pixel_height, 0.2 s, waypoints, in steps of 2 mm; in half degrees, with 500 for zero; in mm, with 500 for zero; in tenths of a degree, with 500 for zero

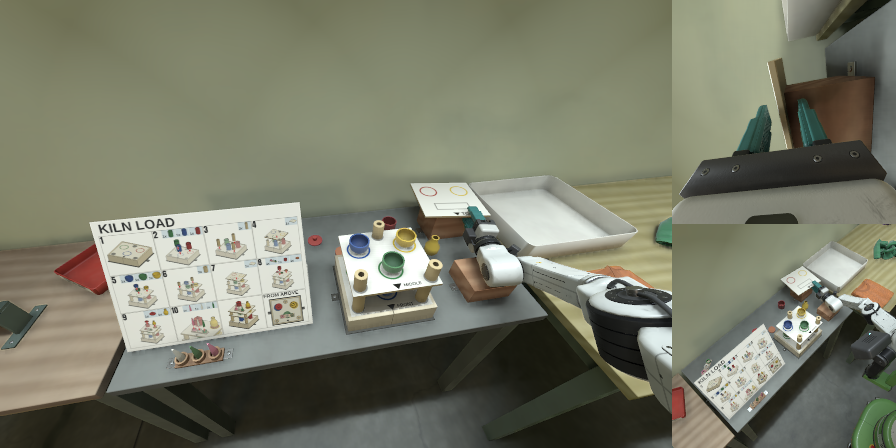R 437 520 623, 6 0 100, 0 100 0, 38. Base. Camera 1398, 0 67 75, 100 0 0

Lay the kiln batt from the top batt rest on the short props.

R469215439500500500462 B500500500
